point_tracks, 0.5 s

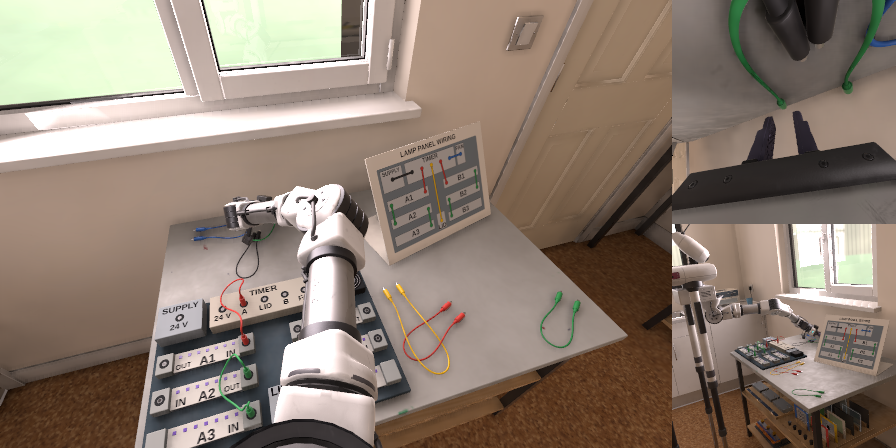R -189 -48 963, 23 -13 96, -96 -19 21, 26. Base. Camera 668, 0 -72 -69
0: (257.9, 211.1, 0.847)
1: (282.5, 209.1, 0.958)
2: (269.3, 206.6, 0.968)
base: (0.000, 0.000, 0.000)

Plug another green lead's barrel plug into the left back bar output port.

0: (259.6, 211.2, 0.857)
1: (283.6, 209.3, 0.968)
2: (270.5, 206.7, 0.977)
